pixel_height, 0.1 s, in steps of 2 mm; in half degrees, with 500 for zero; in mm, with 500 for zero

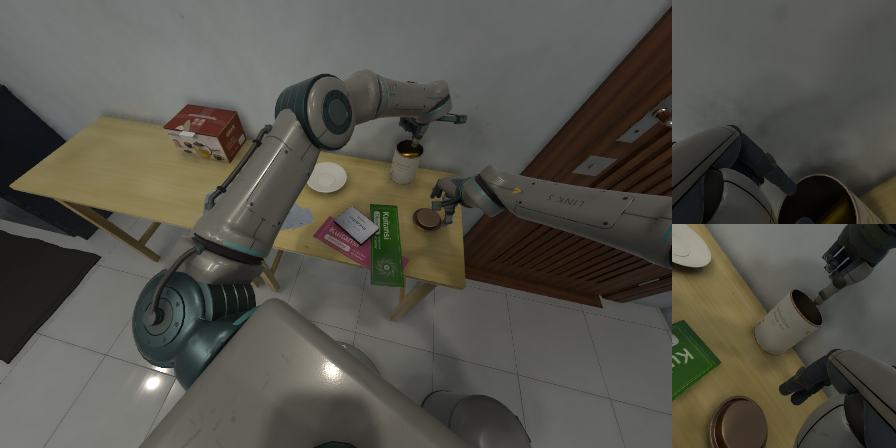R 286 522 392, 11 99 1, -3 0 100, 78, tips 15 1 122, 24 94 122, 6 94 123, -8 31 78, -18 32 70. L 244 486 637, 1 100 7, -13 7 -99, 5, tips 21 -27 122, 21 -67 123, 5 -29 74, -8 -26 67, -19 -29 66. Camera 1371, 0 84 54, 100 0 0

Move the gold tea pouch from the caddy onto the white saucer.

R440207424t500500500i500500501m500500500r500499499l500500500 L410144428500500500499t500500500i500500500m500500500r499500502l502500499
